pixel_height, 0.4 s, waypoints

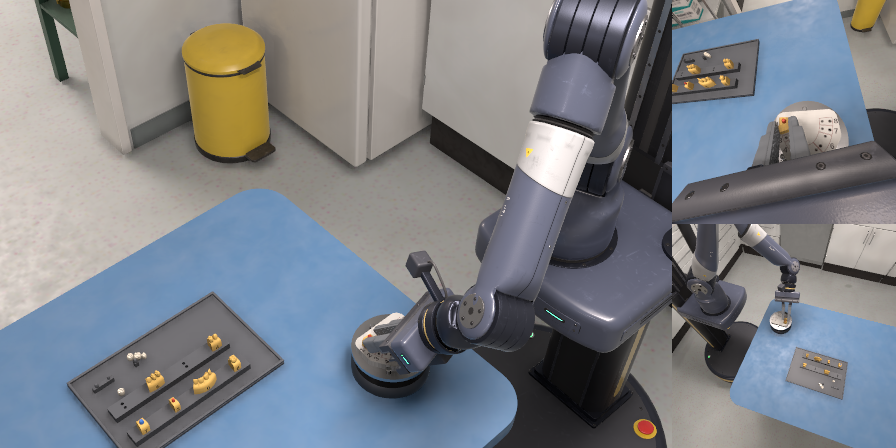R 58 978 741, -56 72 41, 59 0 81, 15. Base. Camera 1061, 0 72 70, 100 0 0

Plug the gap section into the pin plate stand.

R378341076500500500495 B500500500
